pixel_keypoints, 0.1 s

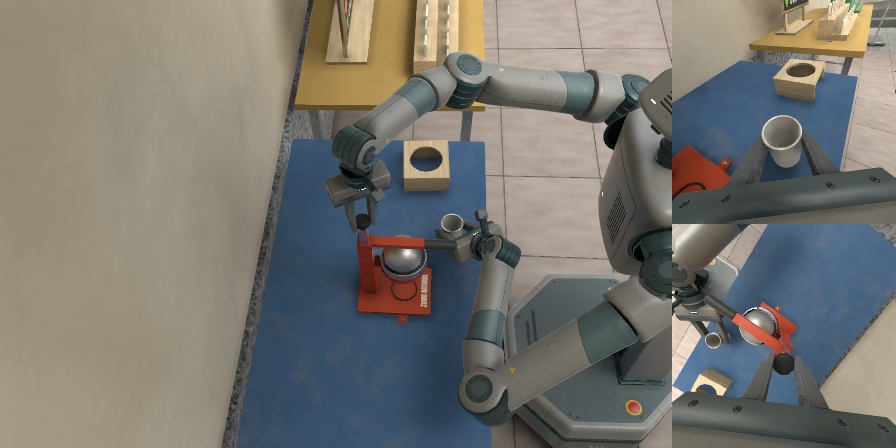R 60 -5 1504, 10 56 82, -93 34 -12, 34. L 306 13 1777, -30 -22 93, 88 -43 18, 56. Base. Camera 1581, -10 -55 -83

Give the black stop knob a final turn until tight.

R522448500535497495515492506 L636549471621522472600543471 B500500500
